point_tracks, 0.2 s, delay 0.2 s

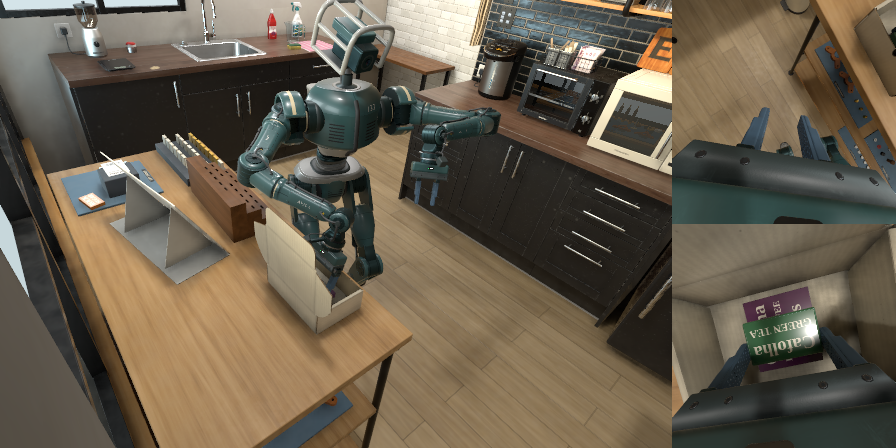R -59 169 1151, -36 86 36, -63 -51 59, 94. L 286 -74 1265, -10 97 22, -99 -11 3, 40. Base. Camera 875, 7 -80 -60
0: (329.4, 246.2, 1.108)
1: (326.9, 292.4, 1.118)
2: (303.7, 269.3, 1.185)
10: (429.1, 162.6, 1.239)
11: (414.2, 199.0, 1.266)
12: (432.9, 200.9, 1.264)
base: (0.000, 0.000, 0.000)

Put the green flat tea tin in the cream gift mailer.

0: (329.1, 248.9, 1.115)
1: (328.5, 296.6, 1.119)
2: (302.1, 270.4, 1.196)
10: (429.1, 162.6, 1.239)
11: (414.2, 198.9, 1.266)
12: (432.9, 200.9, 1.264)
